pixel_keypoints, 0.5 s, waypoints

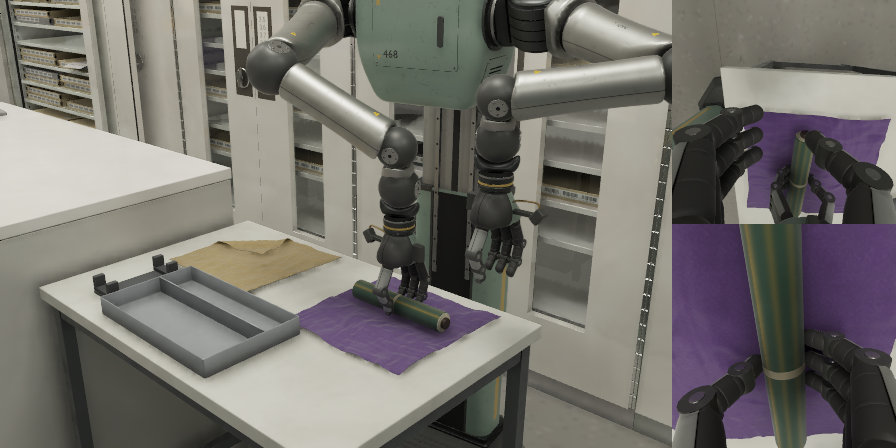R 122 151 1432, 2 94 34, 73 -25 64, 36, tips 0 -27 145, 23 26 147, 0 26 147, -23 26 146. L 273 79 1306, 2 94 34, -72 24 -65, 40, tips 0 30 145, 23 -28 147, 0 -28 147, -23 -28 147. Base. Camera 662, -2 -94 -34

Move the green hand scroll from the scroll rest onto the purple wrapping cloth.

R562531501555622504569612497t500501500i500499500m500499500r500499500 L656468500641572498663557501t500500500i500500500m500500500r500500500 B500500500
